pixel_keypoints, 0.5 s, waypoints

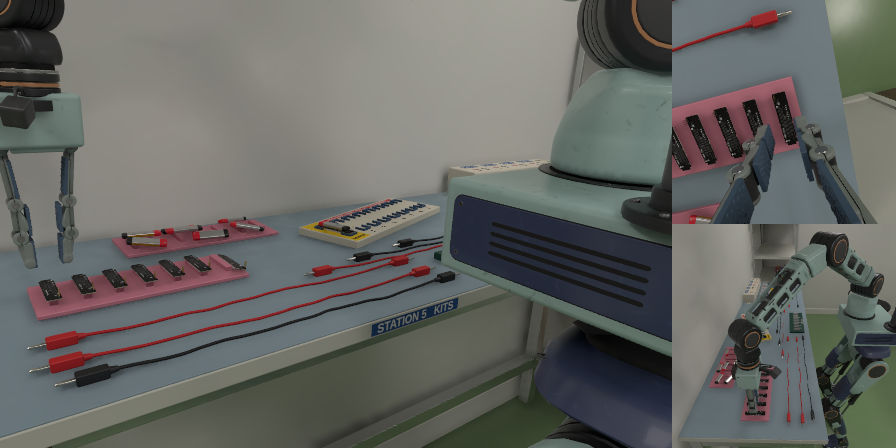R -352 27 624, -4 96 27, -80 13 -58, 26. Base. Camera 284, 4 -96 -27

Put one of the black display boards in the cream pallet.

R202433517 B500500500
